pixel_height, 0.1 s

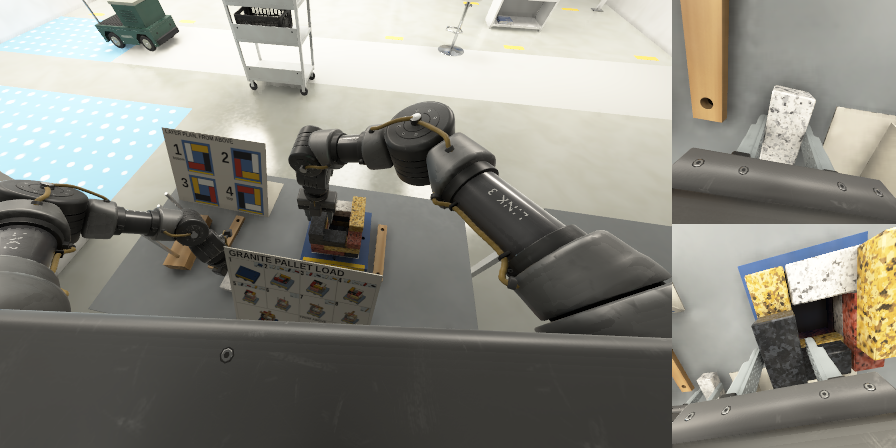R -53 622 400, 1 100 0, 99 0 -14, 58. L -360 782 275, 0 100 0, 97 0 -26, 45. Base. Camera 803, 0 86 52, 100 0 0

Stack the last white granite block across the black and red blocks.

R319215191500500500500 L234269032500500500490 B500500500
